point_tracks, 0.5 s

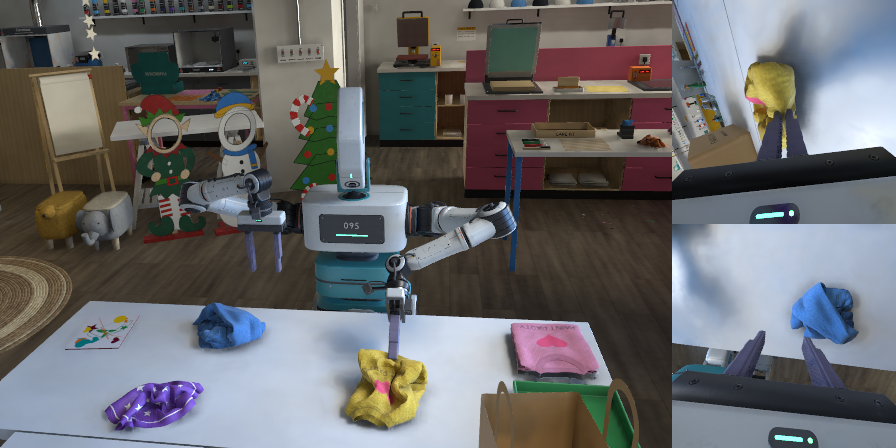R -203 124 1802, 5 93 35, -98 -2 17, 64. L 148 343 1616, -10 86 -50, 14 51 85, 7. Base. Camera 1725, -4 -93 -35
0: (261.3, 227.1, 1.760)
1: (279.0, 266.2, 1.795)
2: (251.1, 265.4, 1.809)
10: (394.7, 312.2, 1.676)
11: (392.5, 357.0, 1.628)
12: (391.8, 353.6, 1.605)
base: (0.000, 0.000, 0.000)

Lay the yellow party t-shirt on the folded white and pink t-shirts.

0: (261.2, 227.0, 1.760)
1: (279.0, 266.1, 1.795)
2: (251.0, 265.3, 1.809)
10: (395.6, 317.5, 1.721)
11: (393.3, 360.7, 1.668)
12: (392.8, 357.0, 1.646)
